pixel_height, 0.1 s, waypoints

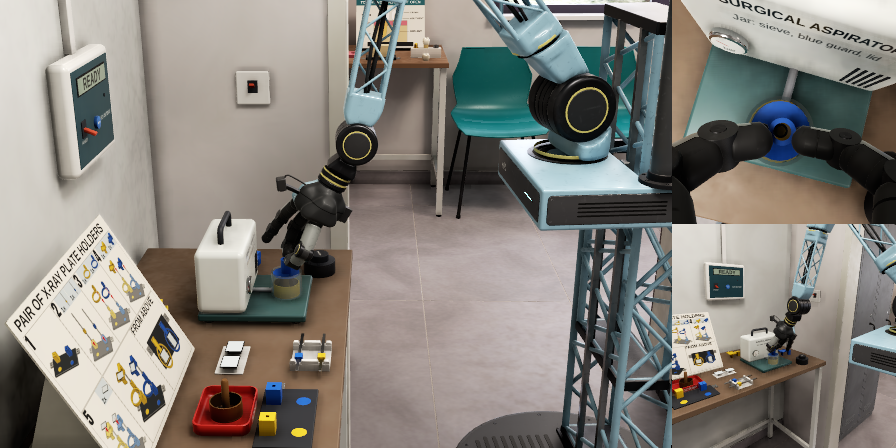R -105 690 1669, -50 86 -5, -17 -5 98, 13, tips 0 -21 158, 30 95 176, 0 16 160, -30 94 176. Base. Camera 787, 0 35 94, 100 1 0

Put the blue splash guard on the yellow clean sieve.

R286265082500501500487t500506497i500501499m500490495r500500500 B500500500
